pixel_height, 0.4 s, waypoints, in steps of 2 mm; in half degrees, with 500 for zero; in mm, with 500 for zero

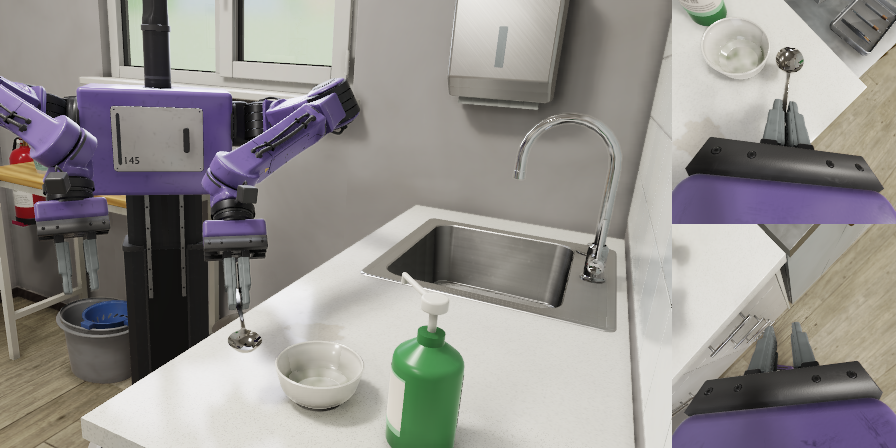R -354 330 730, 23 89 -40, -88 1 -47, 23. L -125 345 736, 18 73 -66, -97 1 -25, 8. Camera 1348, 2 29 96, 100 -5 0

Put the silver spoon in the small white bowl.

R080283509 L275287521524499507492
